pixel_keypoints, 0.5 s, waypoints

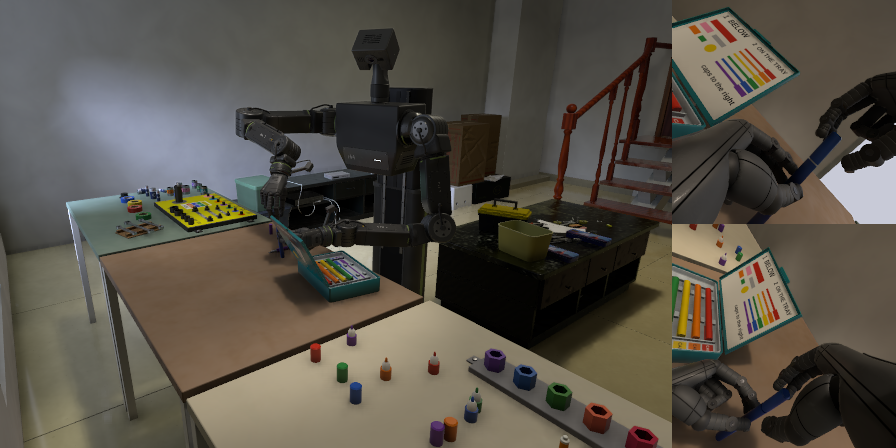R -167 -27 1301, -1 96 28, -30 26 -92, 26, tips 12 20 105, 20 59 106, 5 58 105, -8 34 56, -18 33 50. L -160 33 1315, -98 -6 17, 18 -28 94, 7, tips 13 -28 105, 19 -49 105, 4 -46 104, -8 -36 47, -19 -35 43. Base. Camera 517, 0 -95 -31

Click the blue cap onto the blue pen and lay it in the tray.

R436413475442472477436478483t500500500i500500500r500500500l500500500 L485519500446514497443516503t499485495i499505499m501508496r500500500l500500501 B500500500
